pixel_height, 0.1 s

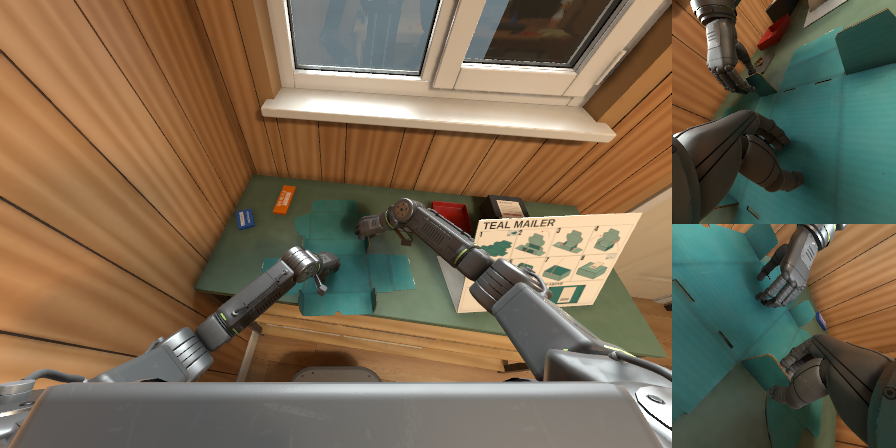R 106 674 437, -1 96 28, -100 1 -6, 14, tips 13 26 104, 18 53 105, 4 52 105, -10 52 102, -23 55 92. L -23 705 312, -4 100 -4, -69 -5 -72, 39, tips 13 -13 105, 18 -65 105, 3 -66 105, -10 -66 102, -23 -67 92. Base. Head 0 54. Camera 721, 0 81 59, 100 0 0

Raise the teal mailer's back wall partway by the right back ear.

R366235046500500500492t500504500i500495500m500495500r500495500l500494500 L327275005497500502505t500500500i500490500m500501502l500500500 B500500500 E500500
